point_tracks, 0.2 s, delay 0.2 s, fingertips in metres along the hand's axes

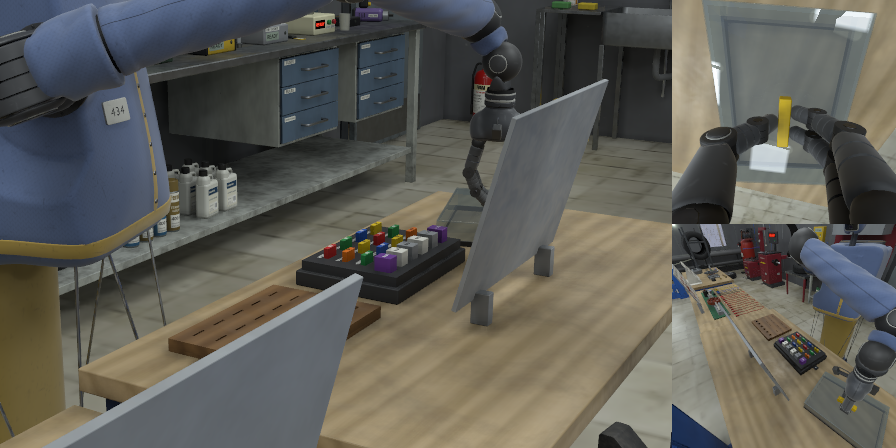R 316 -59 2229, -1 96 28, -97 -8 23, 13, tips 0 -18 177, 15 17 179, -15 17 179. Base. Camera 624, 1 -96 -27
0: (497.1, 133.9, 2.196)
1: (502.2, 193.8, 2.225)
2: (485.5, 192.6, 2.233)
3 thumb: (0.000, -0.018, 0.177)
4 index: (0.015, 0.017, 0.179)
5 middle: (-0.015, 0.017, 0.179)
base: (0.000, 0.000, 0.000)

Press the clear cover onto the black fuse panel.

0: (497.4, 132.9, 2.195)
1: (499.2, 192.6, 2.225)
2: (489.1, 191.9, 2.230)
3 thumb: (0.000, 0.010, 0.162)
4 index: (0.015, -0.006, 0.168)
5 middle: (-0.015, -0.006, 0.168)
